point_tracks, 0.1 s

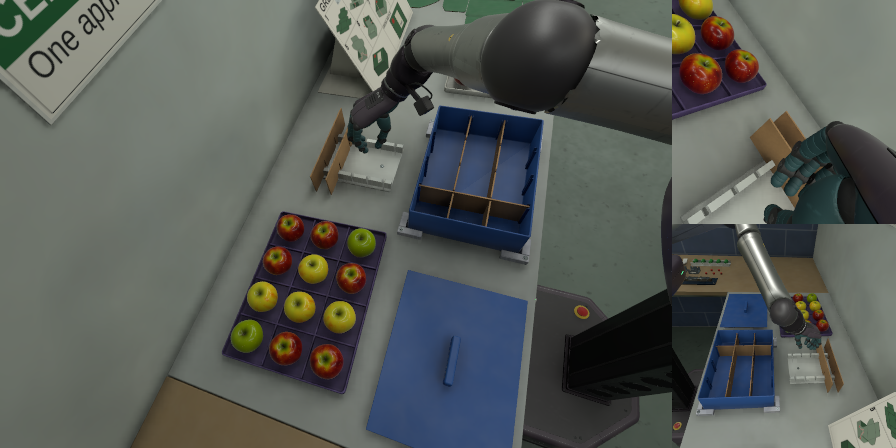R 80 -180 840, 13 50 86, -98 19 4, 15, tips 15 32 124, 21 62 126, 4 62 125, -12 62 122, -27 65 109. Base. Camera 770, -13 -48 -87
0: (367.4, 103.3, 0.737)
1: (377.9, 142.7, 0.839)
2: (362.6, 145.8, 0.840)
3: (0.015, 0.032, 0.124)
4: (0.021, 0.062, 0.126)
5: (0.004, 0.062, 0.125)
6: (-0.012, 0.062, 0.122)
7: (-0.027, 0.065, 0.109)
base: (0.000, 0.000, 0.000)

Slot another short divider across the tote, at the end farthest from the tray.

0: (345.9, 98.0, 0.754)
1: (358.8, 138.0, 0.855)
2: (343.7, 138.5, 0.860)
4: (0.021, 0.062, 0.125)
5: (0.004, 0.063, 0.125)
6: (-0.012, 0.063, 0.122)
